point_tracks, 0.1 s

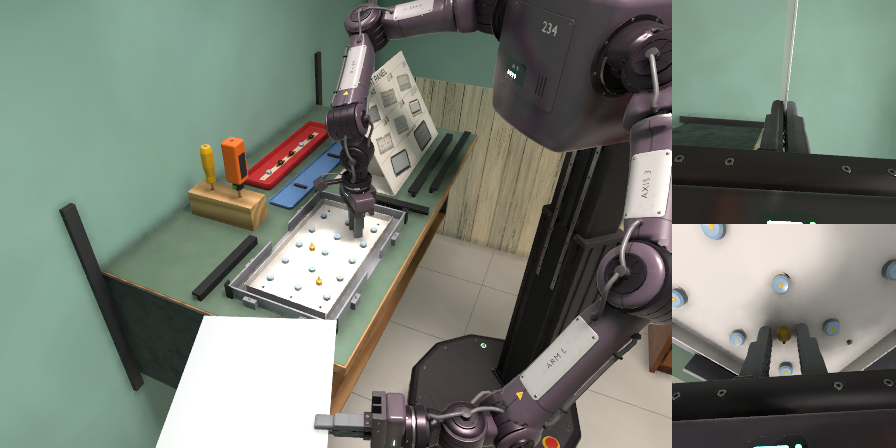R 49 13 1217, 1 80 59, -33 -56 76, 26. L -20 303 749, -100 -2 5, -1 -81 -59, 1. Base. Camera 755, -1 -81 -59
0: (355.5, 186.8, 1.145)
1: (358.1, 233.6, 1.199)
2: (351.5, 223.0, 1.234)
10: (401.3, 426.6, 0.743)
11: (321.4, 419.1, 0.742)
12: (321.8, 427.2, 0.755)
base: (0.000, 0.000, 0.000)

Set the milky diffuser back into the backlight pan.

0: (355.7, 185.9, 1.144)
1: (358.3, 232.8, 1.198)
2: (351.6, 222.2, 1.233)
10: (402.1, 423.5, 0.747)
11: (322.7, 415.6, 0.746)
12: (322.9, 423.2, 0.758)
